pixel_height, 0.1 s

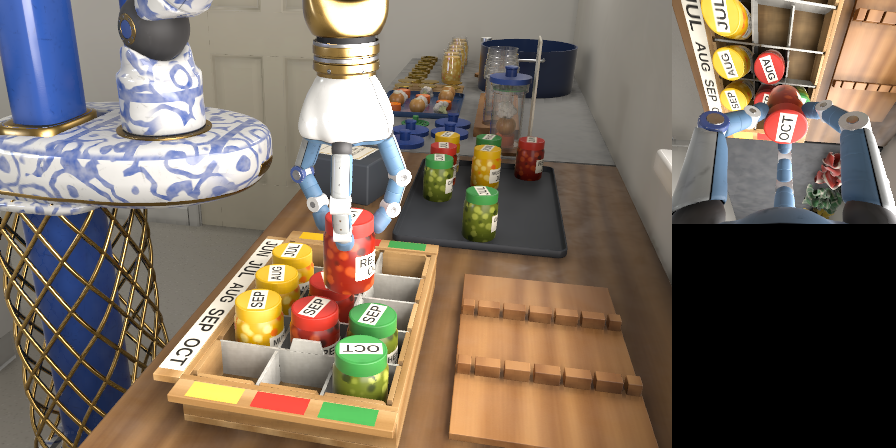R 12 258 608, 2 100 0, 79 -1 -61, 42, tips 0 -28 146, 26 16 146, -25 15 146. Base. Camera 427, 0 39 92, 100 0 0

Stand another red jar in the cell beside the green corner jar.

R317243168499500500485t500516493i479489491m521489490 B500500500
